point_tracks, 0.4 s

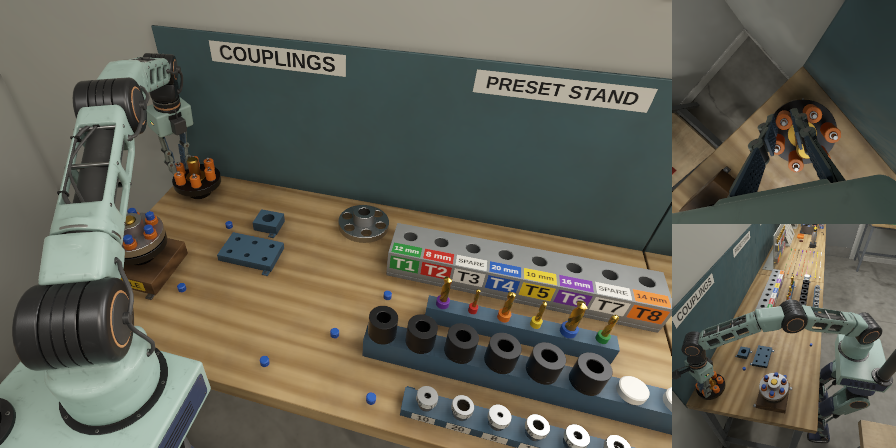R -430 -164 1270, -10 68 72, 70 -47 54, 25. Base. Camera 797, -1 -75 -66
0: (170.4, 126.1, 1.184)
1: (170.0, 166.1, 1.258)
2: (184.6, 159.6, 1.282)
base: (0.000, 0.000, 0.000)

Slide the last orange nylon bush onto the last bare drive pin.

0: (170.5, 126.4, 1.184)
1: (167.6, 167.5, 1.255)
2: (187.0, 158.8, 1.287)
